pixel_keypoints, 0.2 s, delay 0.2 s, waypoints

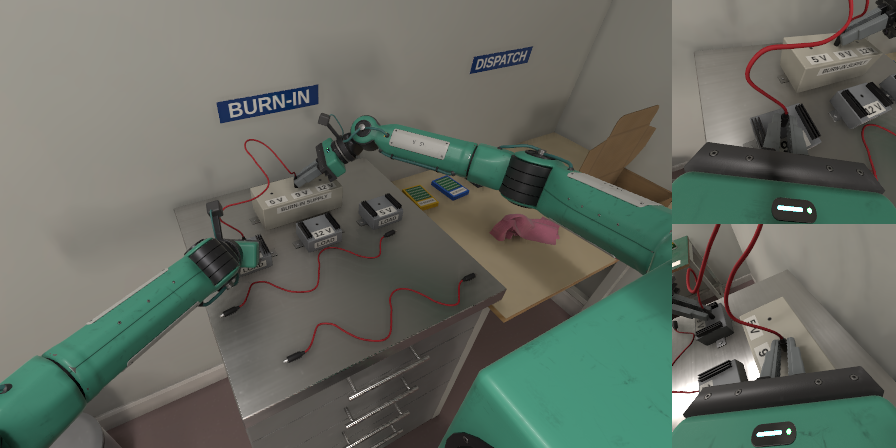R -93 -114 967, -82 50 29, -14 -66 74, 10. L -206 45 838, 2 -11 99, 100 4 -1, 10. Base. Camera 648, 2 -75 -66

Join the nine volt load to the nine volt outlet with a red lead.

R501394500463440495463426505 L390544498416528498396528498 B500499500
